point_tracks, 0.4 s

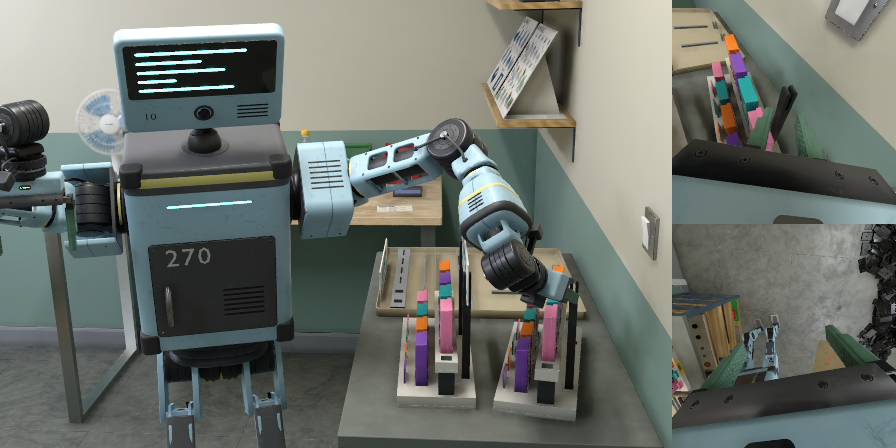R -508 36 1420, 2 96 28, -98 7 -16, 110. L 434 135 1605, 65 31 69, 67 18 -72, 32. Base. Camera 833, -3 -96 -28
0: (25.4, 175.3, 1.385)
1: (74.3, 241.6, 1.430)
2: (-5.9, 247.4, 1.409)
10: (531.5, 277.1, 1.522)
11: (574.3, 297.1, 1.586)
12: (550.7, 290.5, 1.624)
base: (0.000, 0.000, 0.000)

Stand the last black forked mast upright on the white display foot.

0: (25.5, 175.5, 1.385)
1: (74.3, 241.8, 1.430)
2: (-5.9, 247.6, 1.409)
10: (530.1, 254.6, 1.505)
11: (571.7, 275.4, 1.572)
12: (550.8, 269.7, 1.604)
